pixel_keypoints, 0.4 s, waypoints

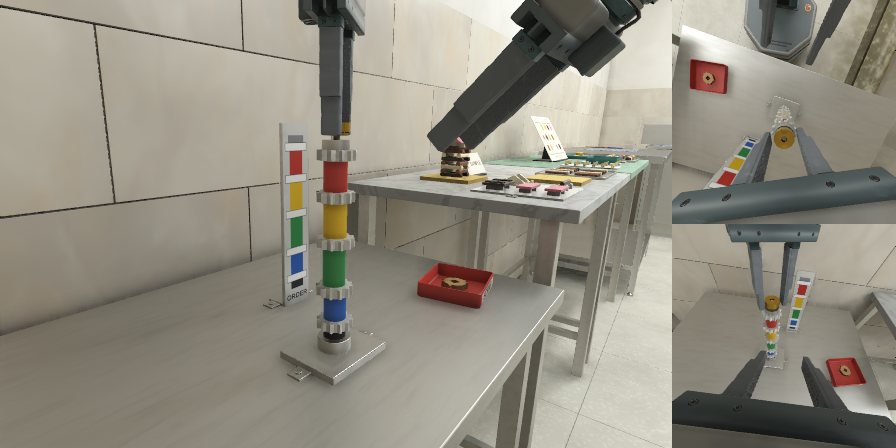R 138 -99 455, -54 57 62, 67 -16 73, 66. L 1 -125 514, -1 97 23, -22 22 -95, 46. Base. Camera 318, 1 -97 -23

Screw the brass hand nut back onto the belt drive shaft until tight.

R712233500 L502198499521352520481352479 B500500500
